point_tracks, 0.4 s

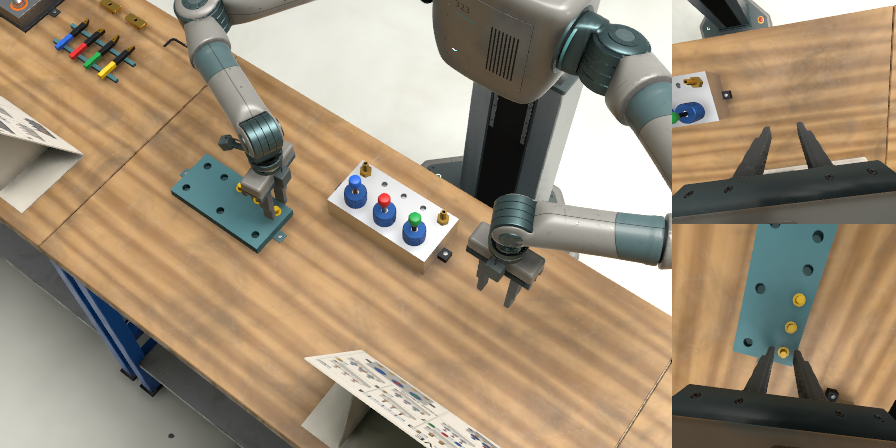R -129 -39 1944, 5 50 87, 50 -76 41, 34. L 297 125 1694, 4 50 86, 79 52 -34, 48. Base. Camera 1701, -4 -50 -86
0: (268.3, 174.3, 1.840)
1: (267.6, 214.5, 1.933)
2: (281.2, 195.3, 1.955)
10: (502.9, 259.9, 1.591)
11: (510.8, 300.2, 1.683)
12: (479.9, 280.4, 1.706)
base: (0.000, 0.000, 0.000)

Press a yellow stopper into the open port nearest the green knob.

0: (269.2, 175.6, 1.847)
1: (272.4, 210.0, 1.946)
2: (277.5, 202.9, 1.955)
10: (502.9, 259.8, 1.591)
11: (510.8, 300.1, 1.683)
12: (479.9, 280.3, 1.706)
